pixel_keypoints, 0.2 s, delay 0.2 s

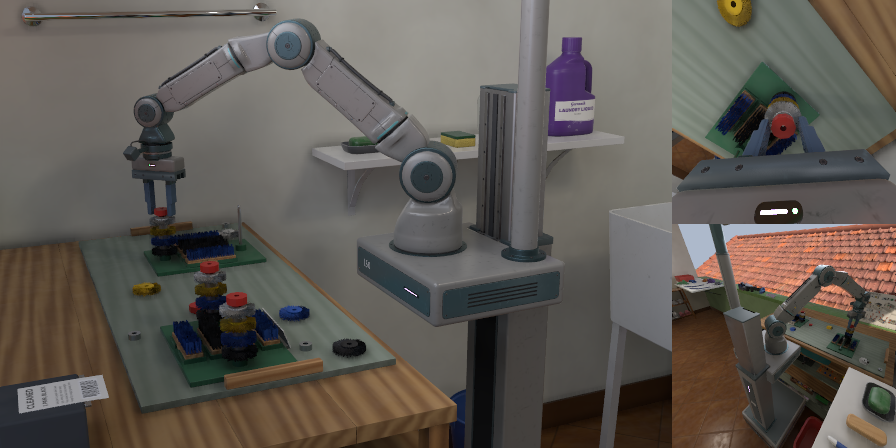R -394 -33 1846, 2 96 27, -94 -8 34, 41. Base. Camera 1465, -2 -97 -26

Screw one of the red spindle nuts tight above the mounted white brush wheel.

R322399500338474514313480486
